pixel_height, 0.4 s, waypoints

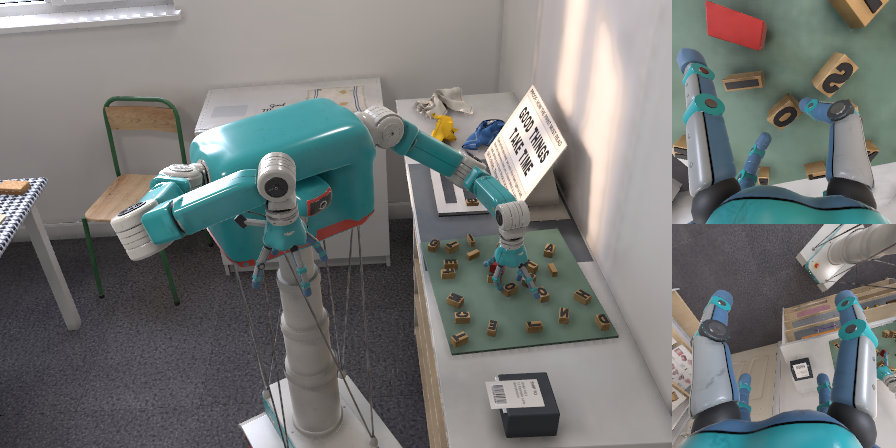R -153 848 1043, 0 100 1, 88 0 48, 126, tips 0 -73 123, 72 0 123, 0 72 123, -72 0 123. L 374 1242 1422, 3 100 -4, 84 0 54, 49, tips 0 31 124, 92 0 112, 0 -31 124, -96 0 108. Base. Camera 1288, -4 58 81, 100 8 0

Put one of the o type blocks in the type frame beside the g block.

R289269441 L508286030499501500486t500492500i504500496m500508500r500500500 B500500500
